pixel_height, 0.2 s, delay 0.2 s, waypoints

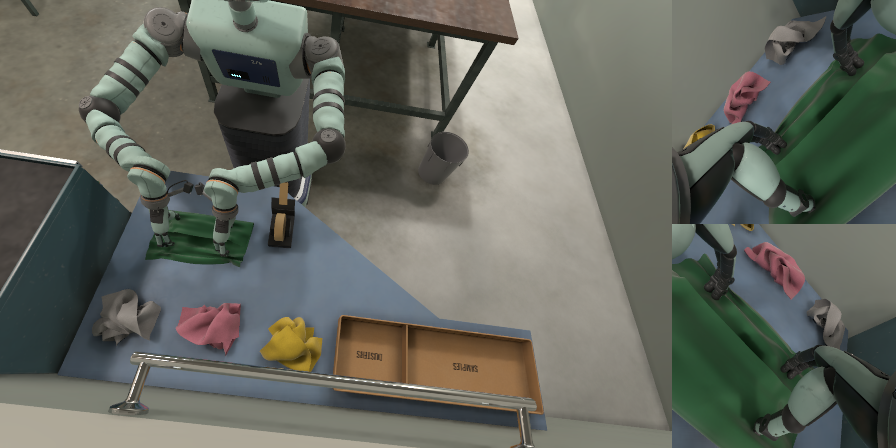R -380 856 367, 2 98 18, -12 18 -98, 64, tips 13 1 104, 18 78 105, 4 77 105. L -225 856 350, 2 98 18, 12 -18 98, 66, tips 13 0 105, 18 -79 105, 3 -79 105. Base. Camera 875, 10 90 43, 99 -11 0

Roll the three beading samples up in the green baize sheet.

R173229017500500501507t500498501i499504500m500505501 L227237017499500500509t500503500i500495499m500494500 B500500500
